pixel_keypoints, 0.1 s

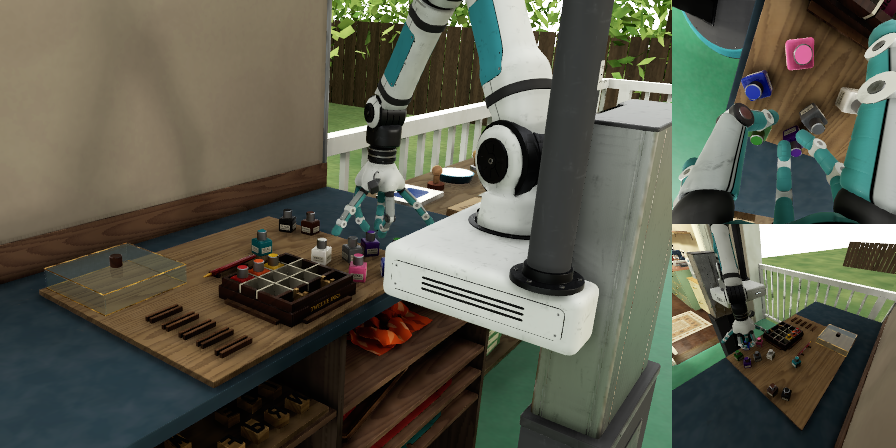R 88 8 1422, -5 94 32, -40 -32 86, 31, tips 0 -24 147, 112 -36 129, 14 19 146, -14 19 146, -113 -37 129. Base. Camera 560, 4 -95 -32

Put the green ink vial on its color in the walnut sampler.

R558423514559508511550494516t500500500i500500500m500500500r500500500l500499500 B500500500
